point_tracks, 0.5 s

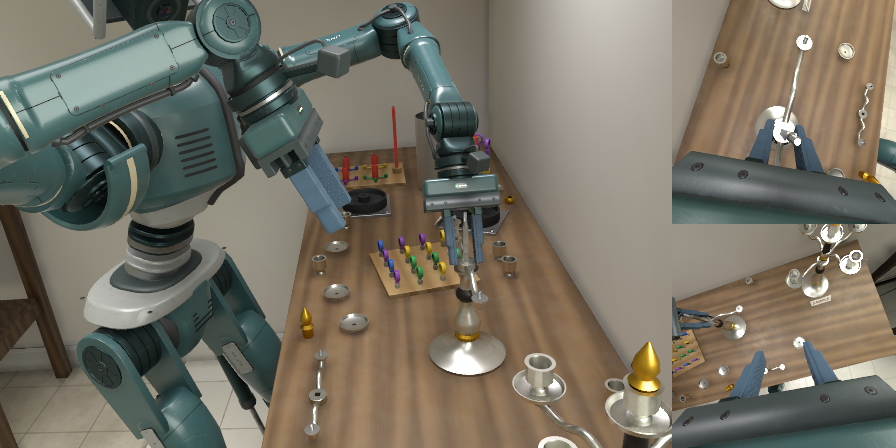R -1 -18 659, 51 80 32, -11 43 -90, 52. L 198 50 958, 8 99 -6, -99 8 5, 27. Base. Camera 1439, -10 -91 -41
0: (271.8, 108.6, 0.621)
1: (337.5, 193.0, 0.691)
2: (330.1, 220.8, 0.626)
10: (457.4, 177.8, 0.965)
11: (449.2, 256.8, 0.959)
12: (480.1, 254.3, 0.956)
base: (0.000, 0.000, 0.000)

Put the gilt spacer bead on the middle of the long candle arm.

0: (272.3, 108.8, 0.620)
1: (337.9, 193.2, 0.691)
2: (330.5, 221.0, 0.626)
10: (457.7, 180.1, 0.966)
11: (444.6, 259.4, 0.961)
12: (485.3, 256.1, 0.958)
